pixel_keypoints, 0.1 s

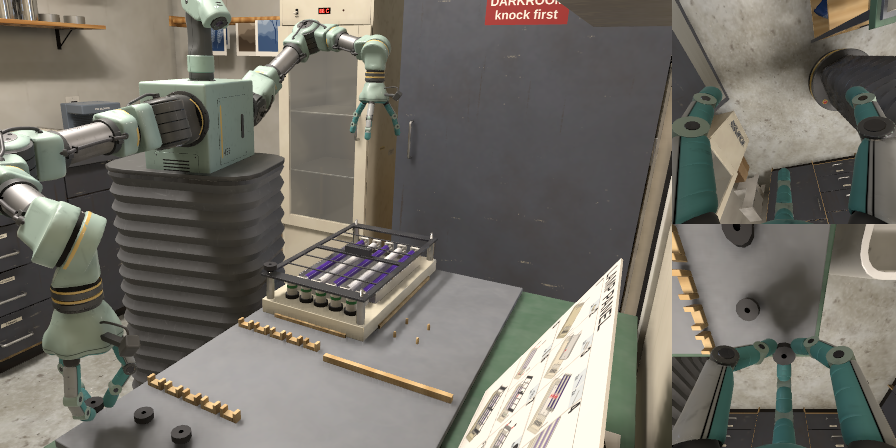R -332 244 714, -2 95 30, -86 14 -49, 20, tips 0 -18 146, 16 9 146, -16 9 146. L 113 -285 1613, -2 95 31, -24 29 -93, 142, tips 0 82 147, 71 -41 147, -71 -41 147. Base. Camera 1359, 2 -95 -30

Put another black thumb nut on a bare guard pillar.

R258584506279699501260706511t500512495i484492492m516490491 L537302500530367500540357500 B500500500
